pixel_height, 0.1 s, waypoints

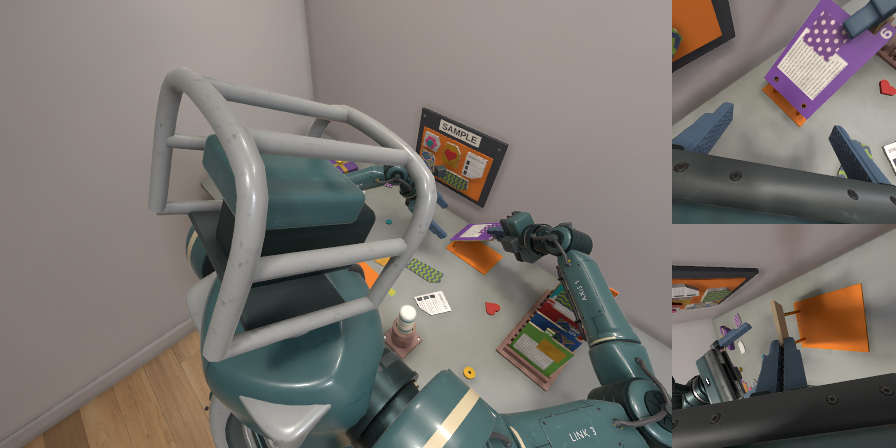R 379 655 558, -26 65 71, 44 74 -51, 4. L 273 690 646, 68 71 -18, -25 0 -97, 110. Base. Camera 774, -3 73 68, 100 4 0

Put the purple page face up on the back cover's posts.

R493234114500500501497 L441218085500501499500 B500500500
